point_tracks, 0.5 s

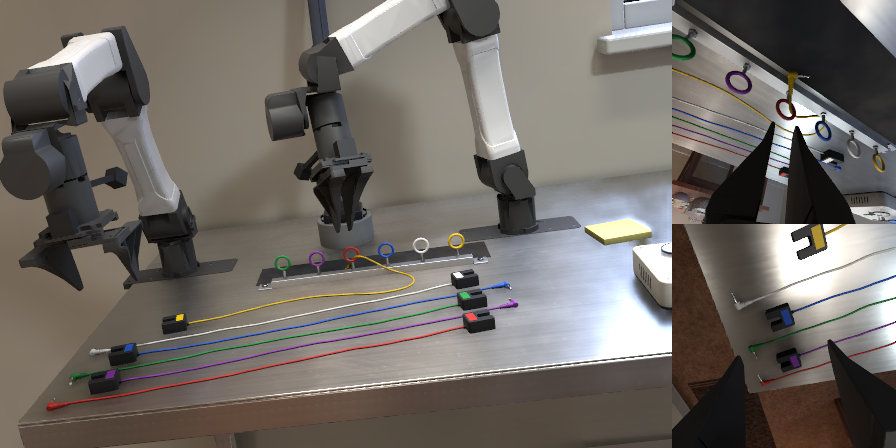R -303 70 1005, 19 95 26, 98 -18 -7, 75. L 11 1 1202, 22 97 -14, 93 -16 33, 17. Camera 419, -15 -95 -28
0: (80.9, 188.9, 0.973)
1: (71.8, 282.0, 1.008)
2: (140.8, 269.5, 1.002)
10: (325.4, 151.2, 1.219)
11: (352.7, 221.5, 1.208)
12: (330.9, 225.4, 1.196)

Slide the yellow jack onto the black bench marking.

0: (81.0, 188.9, 0.973)
1: (71.9, 282.0, 1.008)
2: (140.9, 269.5, 1.002)
10: (317.5, 173.8, 1.286)
11: (349.3, 233.2, 1.241)
12: (327.9, 237.2, 1.230)
